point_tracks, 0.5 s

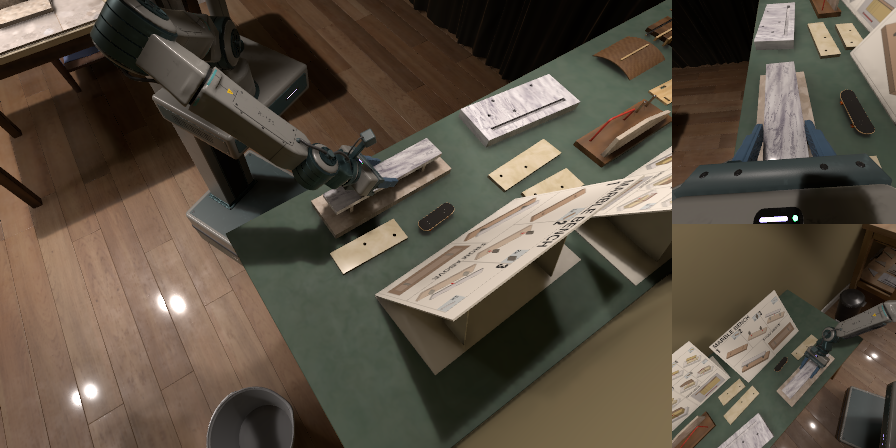R 109 -120 889, 67 -6 74, 54 73 -43, 58. Base. Camera 789, -3 -49 -87
0: (349.2, 168.8, 0.799)
1: (372.5, 160.3, 0.905)
2: (392.3, 182.8, 0.872)
base: (0.000, 0.000, 0.000)

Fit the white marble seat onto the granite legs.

0: (349.3, 168.9, 0.800)
1: (369.8, 157.6, 0.911)
2: (395.2, 186.4, 0.868)
